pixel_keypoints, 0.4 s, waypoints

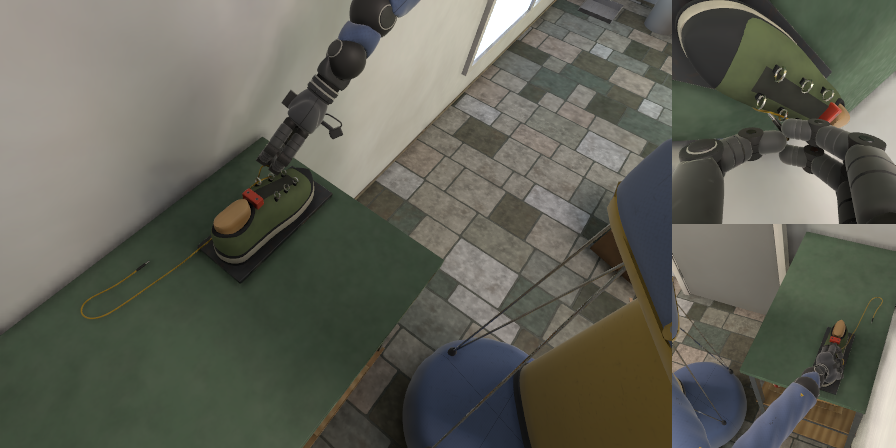R -144 -123 866, -62 73 29, 5 40 -91, 0, tips 0 -9 158, 15 7 160, -15 6 159. Base. Camera 792, 5 -54 -84

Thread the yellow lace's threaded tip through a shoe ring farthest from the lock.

R466342503432409501431413501t500502499i500497499m500500500
